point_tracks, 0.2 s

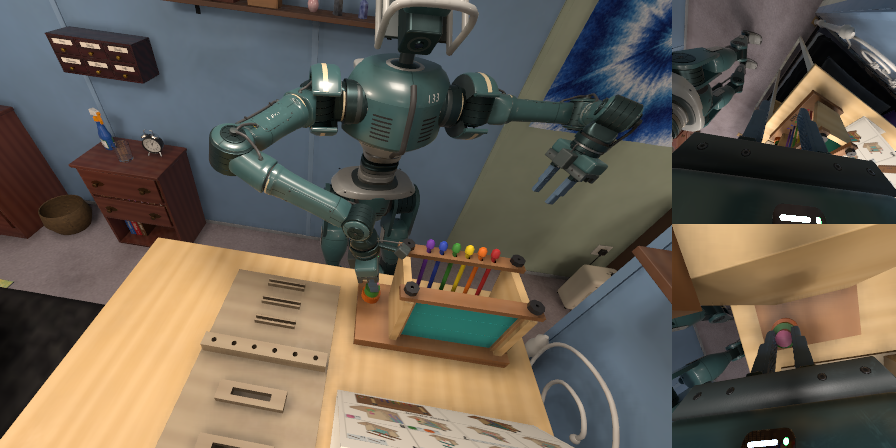R 96 147 771, 23 73 65, -12 68 -72, 21. L 521 -77 764, -29 72 63, 22 69 -69, 39. Base. Camera 719, 9 -72 -69
0: (365.4, 249.7, 0.693)
1: (373.5, 275.1, 0.786)
2: (373.0, 288.4, 0.756)
10: (582.3, 150.3, 0.688)
11: (552.3, 199.8, 0.744)
12: (535.9, 185.0, 0.784)
base: (0.000, 0.000, 0.000)

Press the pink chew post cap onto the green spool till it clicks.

0: (364.9, 252.4, 0.698)
1: (372.8, 280.7, 0.783)
2: (372.5, 287.3, 0.768)
10: (582.5, 150.7, 0.688)
11: (552.4, 200.1, 0.743)
12: (536.1, 185.3, 0.784)
